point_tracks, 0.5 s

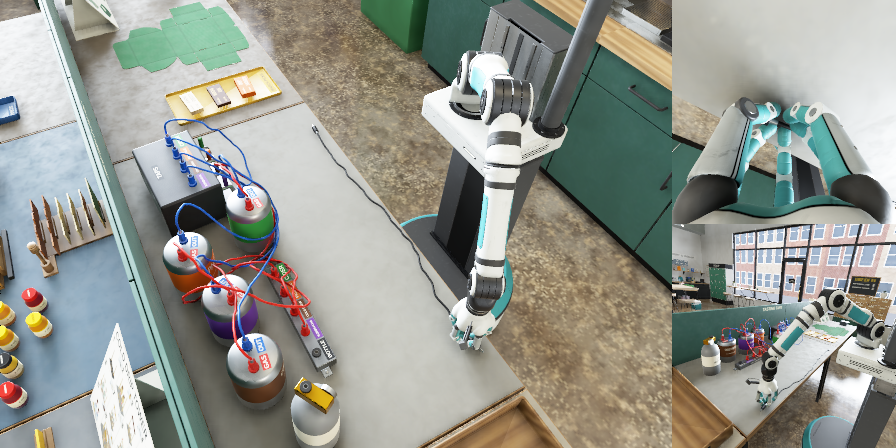R 347 297 1392, 0 64 77, -18 -76 63, 19, tips 0 -20 148, 11 -4 144, 10 12 146, -10 14 147, -19 -2 147. Base. Camera 1285, 0 -63 -78
0: (474.1, 311.4, 1.300)
1: (467.6, 341.0, 1.380)
2: (462.6, 327.8, 1.405)
3: (0.000, -0.020, 0.148)
4: (0.011, -0.004, 0.144)
5: (0.010, 0.012, 0.146)
6: (-0.010, 0.014, 0.147)
7: (-0.019, -0.002, 0.147)
base: (0.000, 0.000, 0.000)

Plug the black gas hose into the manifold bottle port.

0: (473.5, 311.5, 1.306)
1: (465.9, 337.9, 1.391)
2: (462.8, 329.5, 1.407)
3: (0.000, 0.006, 0.134)
4: (-0.012, 0.003, 0.128)
5: (-0.008, -0.011, 0.127)
6: (0.008, -0.011, 0.127)
7: (0.012, 0.004, 0.127)
